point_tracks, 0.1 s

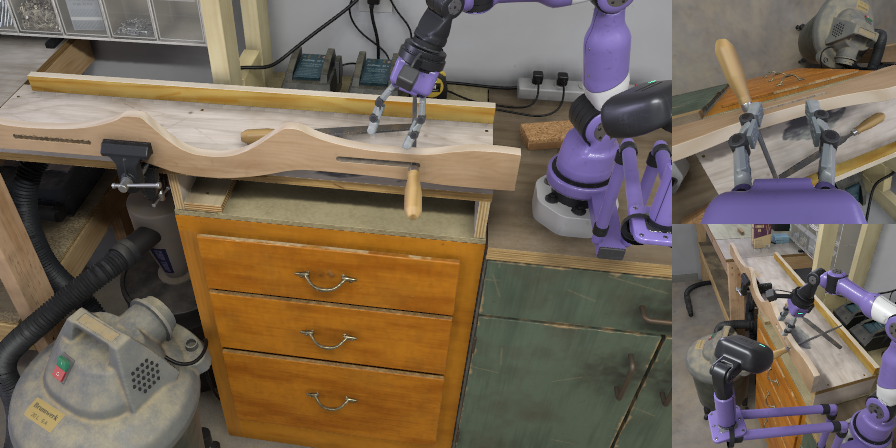R 85 -140 1038, -32 82 48, -92 -39 5, 46. Camera 734, -3 -74 -67
0: (419.9, 59.3, 0.980)
1: (410.1, 140.4, 1.036)
2: (370.6, 124.1, 1.040)

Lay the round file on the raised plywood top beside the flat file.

0: (436.1, 73.2, 0.976)
1: (428.2, 154.0, 1.032)
2: (387.5, 140.9, 1.028)
